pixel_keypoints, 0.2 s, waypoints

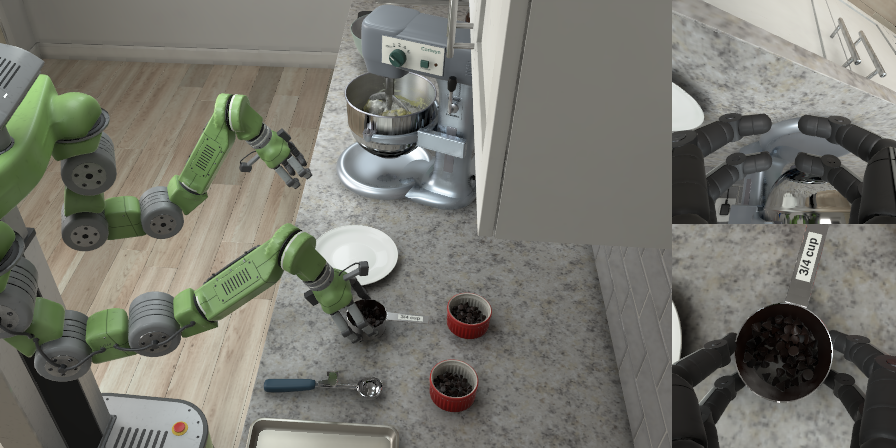R 54 193 1458, 54 59 60, 13 65 -75, 73, tips 18 -45 146, 18 44 147, -18 38 147, -18 -38 146. L -82 -120 1720, 57 49 65, -29 -62 73, 20, tips 18 18 131, 18 -18 131, -18 -18 131, -18 18 131. Camera 1136, -3 -75 -66

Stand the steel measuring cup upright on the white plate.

R492589498521615494528658502t500510499i500485498m500484497r500514498 L434383500463417501468433498t500500500i500500500m500500500r500500500
